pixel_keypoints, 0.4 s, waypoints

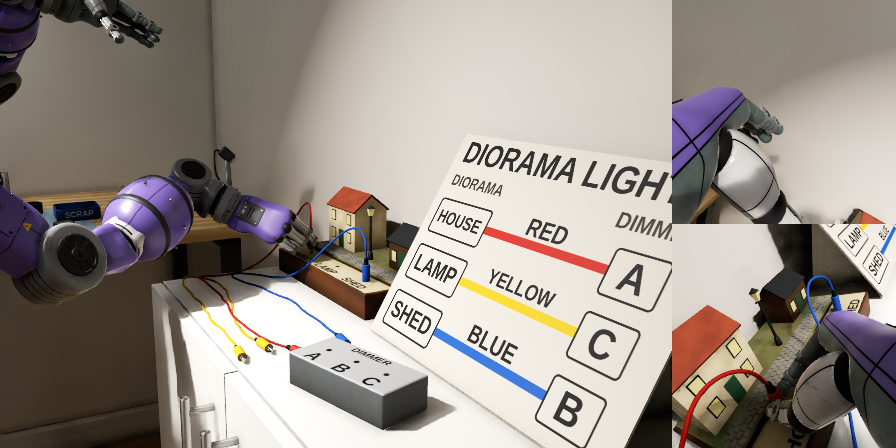R -49 27 1224, 62 45 64, 65 16 -74, 0, tips 15 37 124, 16 59 125, 6 45 63, -10 43 56. L -351 -334 1256, 78 62 -3, -30 33 -89, 96, tips 15 12 123, 21 -106 124, 4 -106 125, -13 -107 122. Base. Camera 1159, 0 -98 -22

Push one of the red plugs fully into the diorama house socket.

R423478501468526499473528502t500512496i502487495m500500500r500499501 L250156500 B500500500
